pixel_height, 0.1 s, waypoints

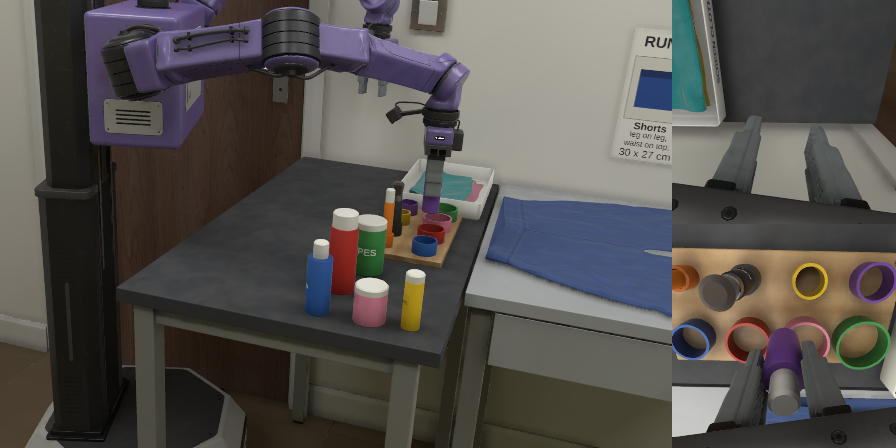R 213 413 1374, 0 100 -1, 9 1 100, 32. L 108 305 1787, 0 100 0, -89 0 45, 40. Base. Camera 517, 2 34 94, 100 -7 0

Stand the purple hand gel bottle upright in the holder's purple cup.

R422178104500504500497 L372089212500500498500 B500500500
